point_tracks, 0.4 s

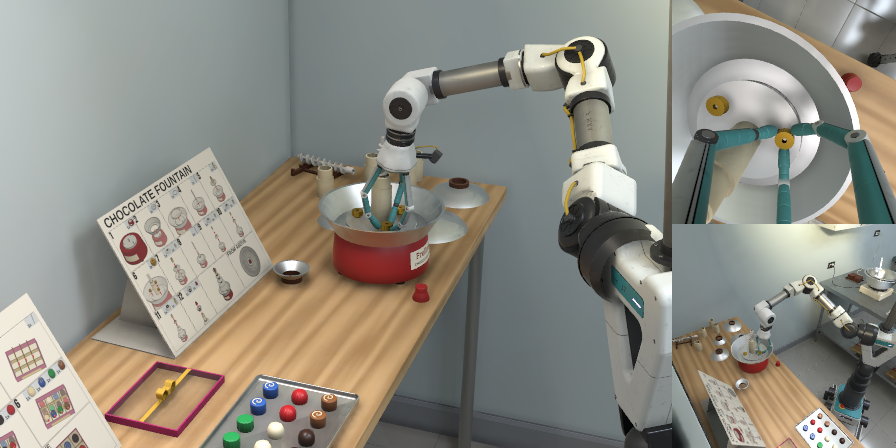R 112 1 2290, -9 85 52, -42 44 -79, 23, tips 0 -17 198, 16 8 199, -17 10 199. Base. Camera 1078, 0 -91 -42
0: (393.7, 174.7, 2.227)
1: (390.8, 218.9, 2.307)
2: (383.0, 227.8, 2.273)
3: (0.000, -0.017, 0.198)
4: (0.016, 0.008, 0.199)
5: (-0.017, 0.010, 0.199)
base: (0.000, 0.000, 0.000)

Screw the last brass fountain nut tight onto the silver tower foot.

0: (391.0, 175.3, 2.224)
1: (392.5, 220.0, 2.302)
2: (380.6, 226.9, 2.277)
3: (0.000, -0.017, 0.200)
4: (0.015, 0.009, 0.199)
5: (-0.015, 0.009, 0.199)
